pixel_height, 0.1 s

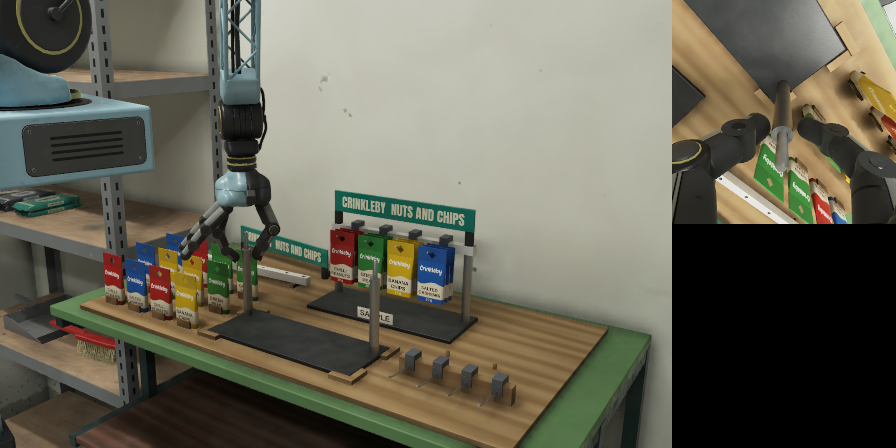R -191 450 1423, 0 100 0, -97 0 -24, 24, tips 0 -25 176, 30 125 157, 0 23 178, -30 125 157. Camera 614, 0 26 96, 100 0 0

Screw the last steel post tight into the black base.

R245250165500462500496t500504500i500500500m500498500r500500500
